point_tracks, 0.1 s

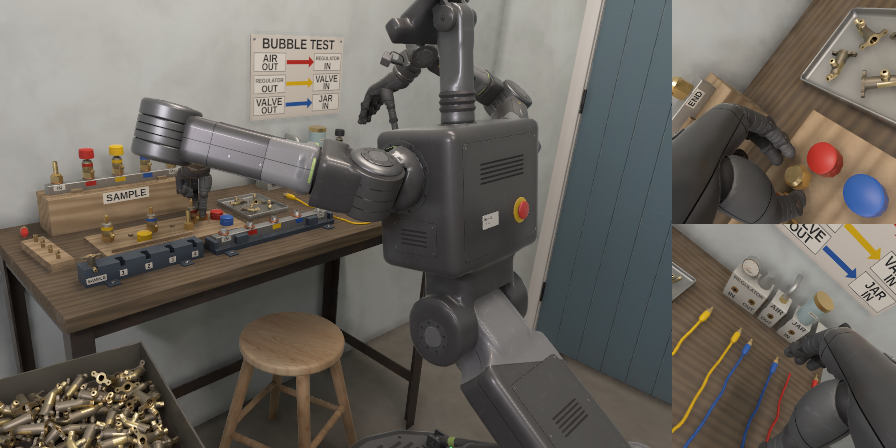R 110 -264 1438, -6 94 34, -69 -29 67, 96, tips 15 -12 123, 21 106 124, 4 106 125, -13 107 122, -28 104 102. L -325 -37 1327, -6 94 34, 35 34 -87, 32, tips 15 -23 124, 23 -70 125, 6 -71 125, -10 -40 66, -22 -39 60. Base. Camera 479, 6 -94 -35
0: (381.1, 75.1, 1.397)
1: (393.9, 126.1, 1.399)
2: (361.3, 118.8, 1.477)
3: (0.015, -0.012, 0.123)
4: (0.021, 0.106, 0.124)
5: (0.004, 0.106, 0.125)
6: (-0.013, 0.107, 0.122)
7: (-0.028, 0.104, 0.102)
10: (198.9, 159.3, 1.285)
11: (201.8, 211.3, 1.304)
12: (198.8, 204.5, 1.349)
13: (0.015, -0.023, 0.124)
14: (0.023, -0.070, 0.125)
15: (0.006, -0.071, 0.125)
16: (-0.010, -0.040, 0.066)
17: (-0.022, -0.039, 0.060)
base: (0.000, 0.000, 0.000)

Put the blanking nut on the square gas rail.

0: (381.2, 75.1, 1.397)
1: (394.0, 126.1, 1.399)
2: (361.3, 118.7, 1.477)
10: (199.1, 163.4, 1.289)
11: (202.0, 215.3, 1.307)
12: (199.0, 208.3, 1.353)
14: (0.024, -0.070, 0.125)
17: (-0.021, -0.039, 0.060)
